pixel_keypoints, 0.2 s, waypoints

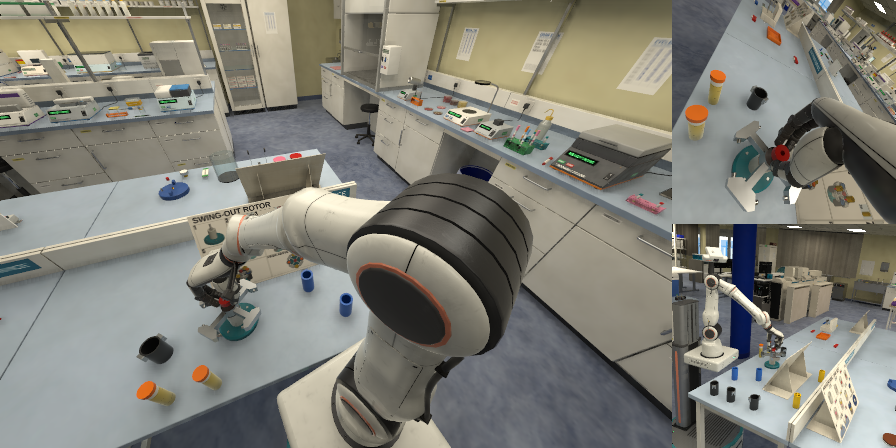R -324 219 652, 0 73 69, -100 -5 5, 26, tips 22 42 177, 34 88 178, 9 89 178, -15 61 79, -31 59 72. Base. Camera 759, 0 -73 -68

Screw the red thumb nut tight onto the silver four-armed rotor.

R373577504394612504384610503t501508498i499495499m500496499r500500499l500500501 B500500500
